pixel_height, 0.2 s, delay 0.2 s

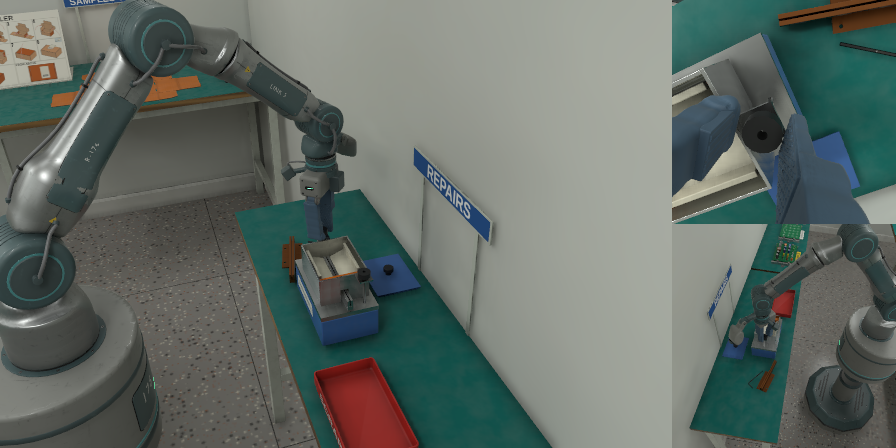R -51 742 1181, 0 100 -1, 40 1 92, 31. Base. Camera 898, -2 53 85, 100 3 0

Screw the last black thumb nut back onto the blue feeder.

R317226155500397501500
